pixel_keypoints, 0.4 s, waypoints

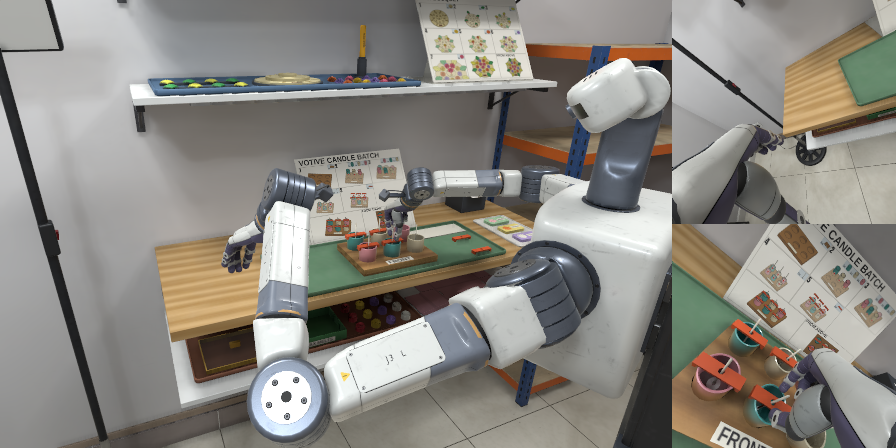R 177 32 1422, -1 92 40, -37 -37 85, 12, tips 15 28 125, 15 66 125, 6 43 70, -10 41 65, -21 39 59. L -144 98 889, -1 92 39, 73 28 -63, 96, tips 15 12 123, 21 -106 124, 4 -106 125, -12 -107 122, -28 -104 102. Base. Camera 675, 2 -92 -39

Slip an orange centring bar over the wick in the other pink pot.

R571436504570492506566489500t501500500i500500500m500500503r500500501l500500500 L422488500 B500500500
